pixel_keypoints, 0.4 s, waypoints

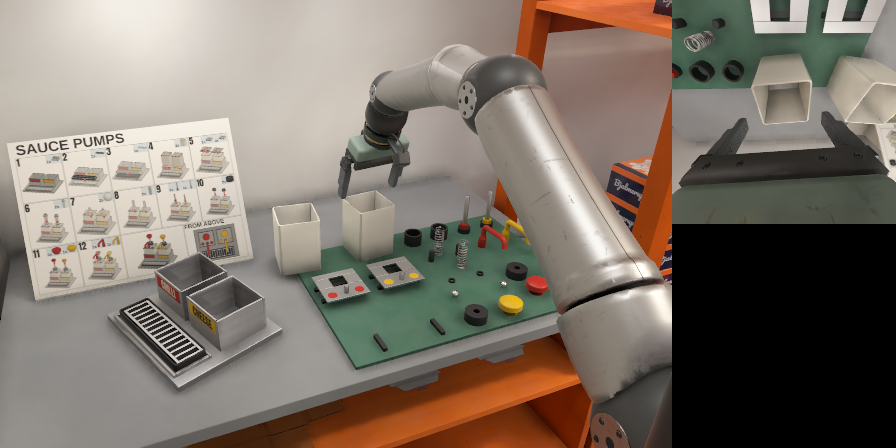R 65 -78 1178, -15 68 72, -89 22 -39, 106. Camera 1458, -1 -88 -48

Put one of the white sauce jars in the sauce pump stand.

R542410521556466519503484520
